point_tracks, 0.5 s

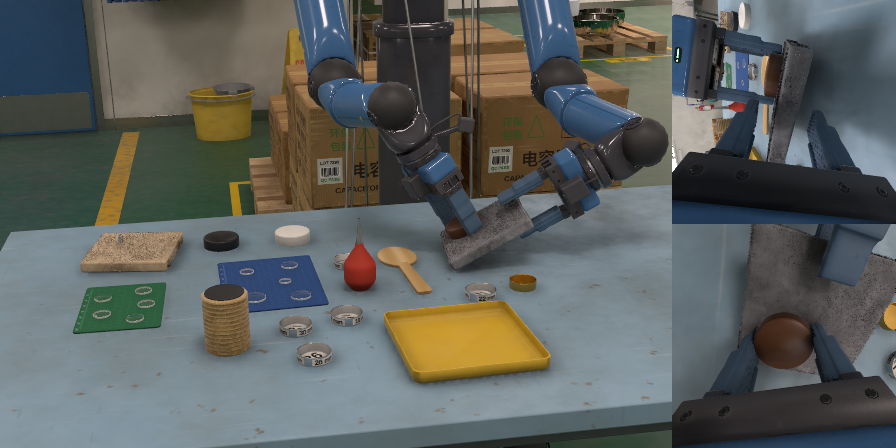R 202 -3 1565, 52 80 29, 36 10 -93, 59. L 285 -16 1537, -85 50 18, 53 80 28, 55. Base. Camera 1372, -3 -94 -33
0: (423.5, 159.9, 1.531)
1: (448.8, 218.8, 1.601)
2: (472.4, 223.4, 1.528)
10: (582.3, 174.6, 1.516)
11: (525.7, 231.7, 1.548)
12: (503.3, 193.6, 1.527)
base: (0.000, 0.000, 0.000)

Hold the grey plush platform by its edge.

0: (423.4, 159.8, 1.531)
1: (450.6, 218.9, 1.597)
2: (471.1, 222.7, 1.533)
10: (578.0, 176.8, 1.518)
11: (521.5, 233.9, 1.550)
12: (499.1, 195.9, 1.529)
